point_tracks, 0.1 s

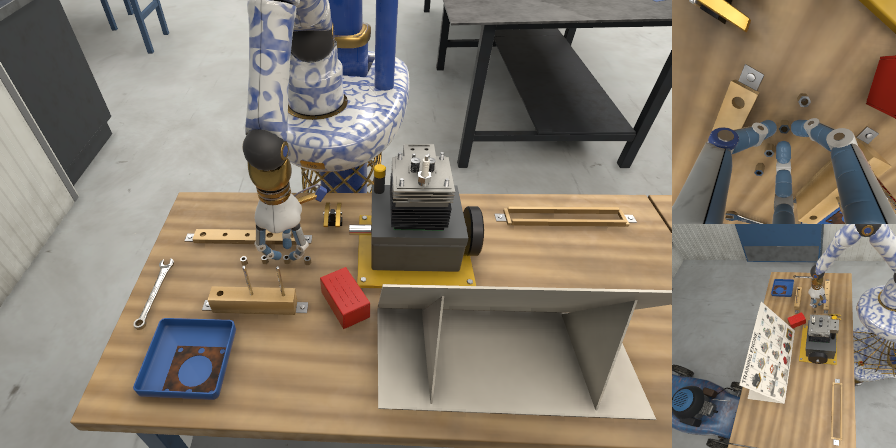R -103 54 916, 5 72 70, -6 70 -71, 21, tips 0 -19 147, 16 9 147, -16 9 147. Base. Camera 1450, -4 -71 -70
0: (276.2, 205.9, 0.832)
1: (286.0, 242.1, 0.930)
2: (283.2, 256.8, 0.901)
3: (0.000, -0.019, 0.147)
4: (0.016, 0.009, 0.147)
5: (-0.016, 0.009, 0.147)
base: (0.000, 0.000, 0.000)

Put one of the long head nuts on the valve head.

0: (277.8, 211.0, 0.841)
1: (287.3, 246.3, 0.940)
2: (284.6, 261.1, 0.910)
